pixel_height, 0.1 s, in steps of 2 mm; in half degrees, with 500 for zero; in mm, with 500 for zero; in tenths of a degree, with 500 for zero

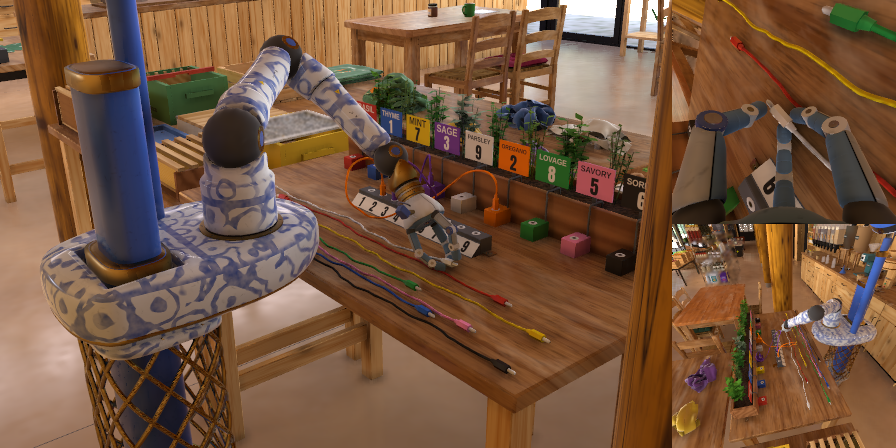R 203 664 1401, 42 71 -57, -41 71 58, 22, tips 0 -30 147, 12 10 148, -10 6 146. Base. Camera 1505, -2 38 93, 100 4 0

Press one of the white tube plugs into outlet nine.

R447259421485500489501t500500500i500503501m501500500 B500500500
